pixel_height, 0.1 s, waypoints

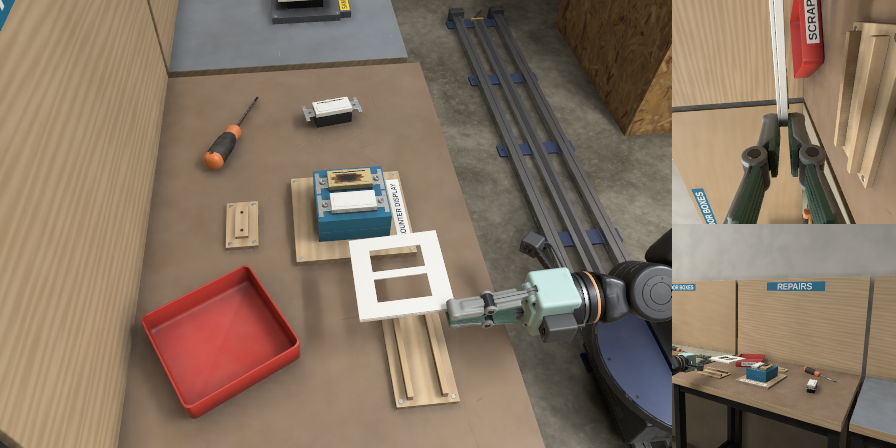R 149 612 361, -99 7 -10, 7 100 0, 7. Base. Camera 700, 0 77 63, 100 0 0

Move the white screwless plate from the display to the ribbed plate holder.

R480376051500500498494 B500500500
